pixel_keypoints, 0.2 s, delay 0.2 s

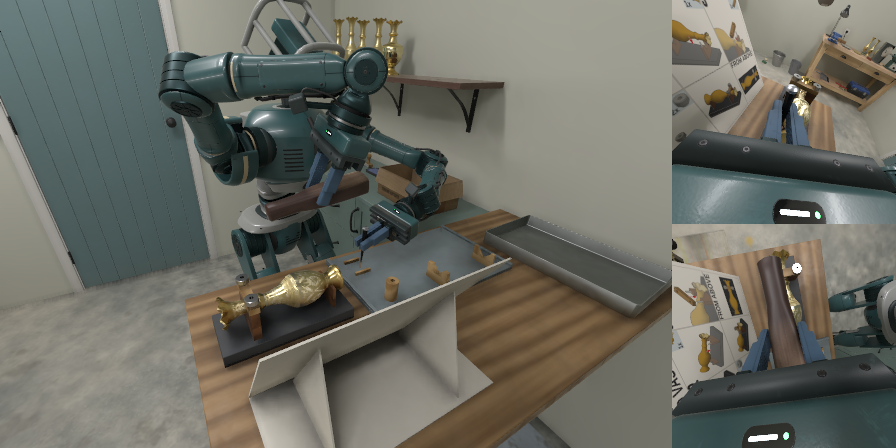R -31 -58 563, -37 81 46, -46 -59 66, 38. L 59 41 692, -77 48 -41, -63 -47 62, 8. Base. Camera 1379, 2 -89 -46

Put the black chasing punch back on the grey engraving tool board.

R507356500485454522479445479 L583496564552536547560541556 B500500500
